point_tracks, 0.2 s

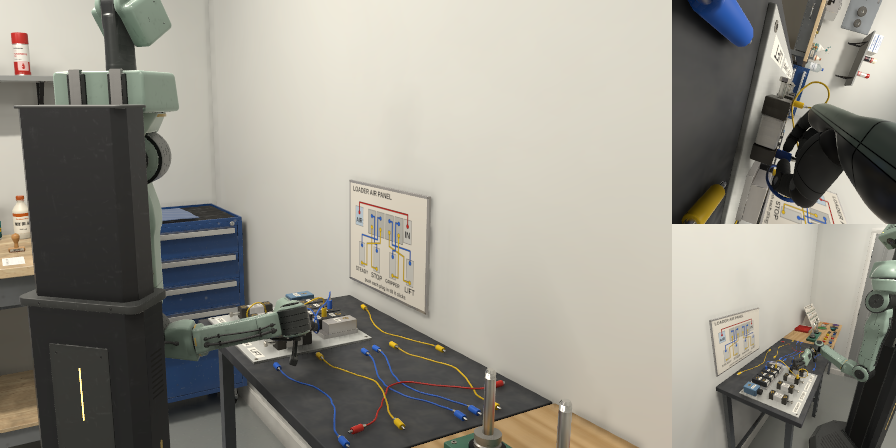R -78 271 1753, 54 22 82, -80 -17 57, 4, tips 22 40 128, 24 73 130, 8 53 85, -14 50 74. Base. Camera 651, 0 -98 -19
0: (279.4, 318.4, 1.655)
1: (309.7, 323.9, 1.746)
2: (302.7, 321.6, 1.760)
3: (0.022, 0.040, 0.128)
4: (0.024, 0.073, 0.130)
5: (0.008, 0.053, 0.085)
6: (-0.014, 0.050, 0.074)
base: (0.000, 0.000, 0.000)

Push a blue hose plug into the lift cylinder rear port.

0: (279.7, 318.4, 1.656)
1: (311.4, 324.3, 1.744)
2: (301.4, 321.0, 1.764)
3: (0.022, 0.032, 0.129)
4: (0.023, 0.080, 0.131)
5: (0.008, 0.053, 0.088)
6: (-0.014, 0.048, 0.080)
